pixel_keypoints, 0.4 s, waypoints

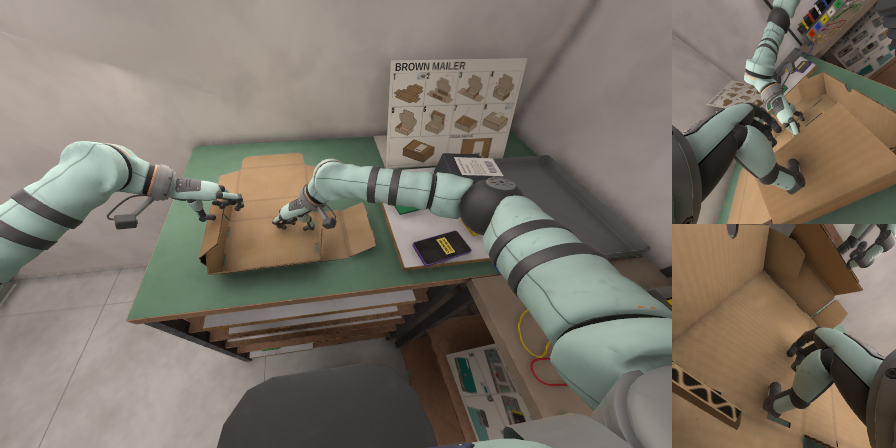R -109 16 611, -3 59 81, -100 -6 1, 28, tips 13 11 90, 13 67 91, 5 37 62. L -238 -20 499, 21 53 82, -94 35 1, 29, tips 12 -11 91, 13 -67 92, 5 -37 62. Base. Head -8 44. Camera 503, 2 -60 -80

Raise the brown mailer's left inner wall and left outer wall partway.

R452464507469510506449508506t501499501i500501501m500500500 L366431522393491518411481519t501499500i500500500m500500500 B500499500 E500500
